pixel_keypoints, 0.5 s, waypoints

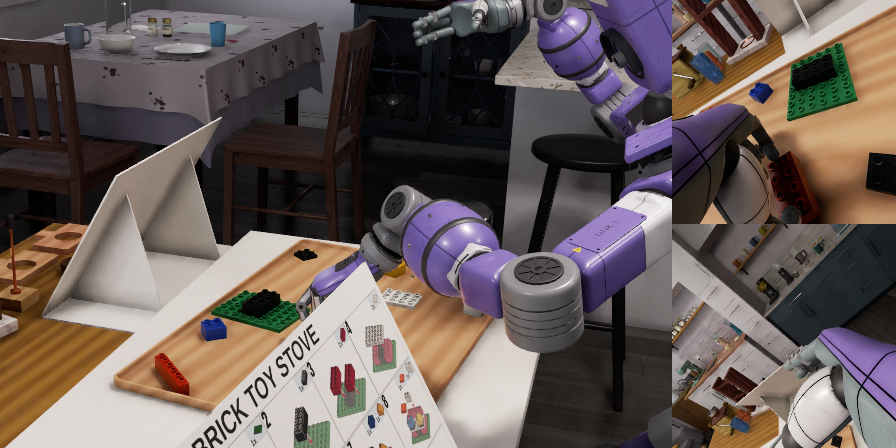R 200 -356 1817, -54 45 -71, -82 -9 56, 96, tips 15 -12 123, 21 106 124, 4 106 125, -13 107 122. L 2 163 1509, -1 95 32, 100 4 -6, 33, tips 15 -14 109, 15 -80 110, 6 -44 70, -10 -40 61. Base. Camera 680, 3 -94 -33

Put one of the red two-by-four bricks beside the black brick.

R637175500 L503524494513638495488637494t500489498i502511497m500500495r500499496 B500500500
